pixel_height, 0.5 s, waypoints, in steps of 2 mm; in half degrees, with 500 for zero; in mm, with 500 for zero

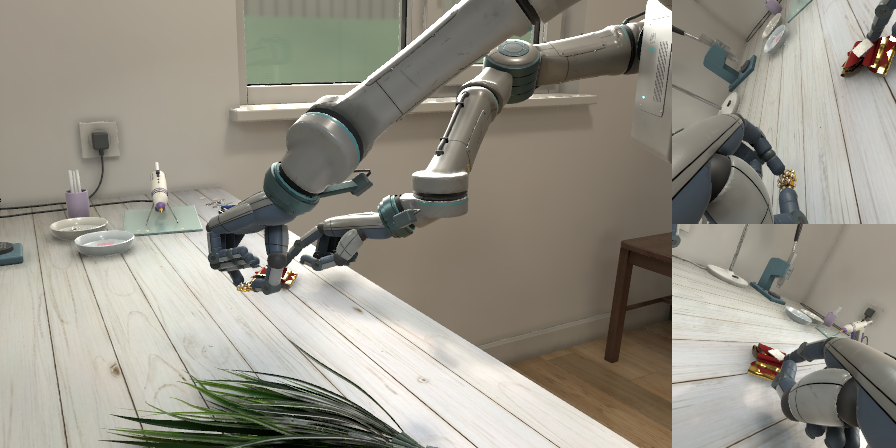R -22 327 891, -39 92 -7, -84 -33 43, 0, tips 33 78 95, 29 110 116, 5 29 74, -8 26 68, -19 28 65. L -111 275 710, -14 98 -15, 81 3 -58, 2, tips 18 -31 104, 18 -63 105, 7 -33 75, -8 -29 69, -17 -31 62. Camera 1080, 0 26 97, 100 0 0

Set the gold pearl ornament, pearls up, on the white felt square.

R321280376499500500500t500499500i500500500m500500500r500500500l501500500 L258265401501531499499t500498499i500503499m500500500r500500499l501500501
